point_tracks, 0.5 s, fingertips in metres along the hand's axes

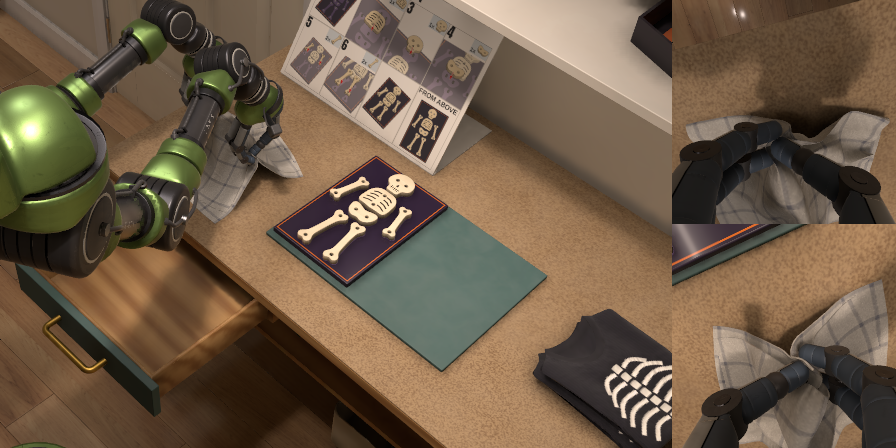R -144 -135 1966, -7 68 73, -86 33 -39, 0, tips 0 10 138, 12 20 145, -12 23 145. L -247 -227 2046, -8 67 73, 88 -30 37, 0, tips 0 -1 140, 12 -10 146, -12 -13 144. Base. Camera 2248, 7 -67 -73
0: (258.4, 100.8, 1.878)
1: (261.9, 148.5, 1.970)
2: (252.2, 151.7, 1.962)
3 thumb: (0.000, 0.010, 0.138)
4 index: (0.012, 0.020, 0.145)
5 middle: (-0.012, 0.023, 0.145)
10: (205.6, 55.8, 1.958)
11: (211.2, 103.7, 2.050)
12: (201.6, 106.4, 2.043)
13 thumb: (0.000, -0.001, 0.140)
14 index: (0.012, -0.010, 0.146)
15 middle: (-0.012, -0.013, 0.144)
base: (0.000, 0.000, 0.000)

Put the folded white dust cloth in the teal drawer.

0: (254.0, 62.3, 1.793)
1: (257.8, 114.0, 1.884)
2: (247.9, 117.4, 1.877)
3 thumb: (0.000, 0.024, 0.129)
4 index: (0.012, 0.002, 0.138)
5 middle: (-0.012, 0.008, 0.140)
10: (190.9, 19.1, 1.867)
11: (197.9, 71.0, 1.958)
12: (187.5, 73.3, 1.952)
13 thumb: (0.000, -0.018, 0.130)
14 index: (0.012, 0.011, 0.136)
15 middle: (-0.012, -0.002, 0.139)
